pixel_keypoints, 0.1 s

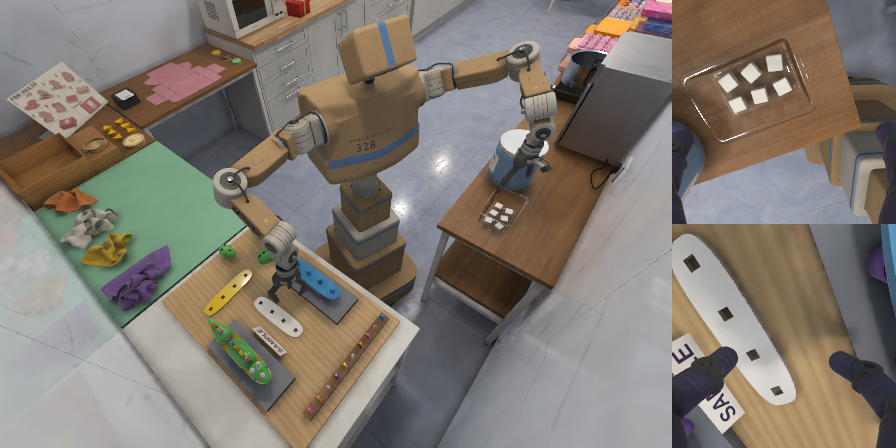R -163 249 1117, -4 71 71, 93 -24 29, 66, tips 0 -42 146, 0 41 147. L 644 -152 1174, 6 61 79, -87 42 -26, 126, tips 0 75 146, 0 -74 147. Base. Camera 1915, -7 -61 -79

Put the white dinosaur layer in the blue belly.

R442589500435628498458603511t500500500i500500499 L688398500 B500500500
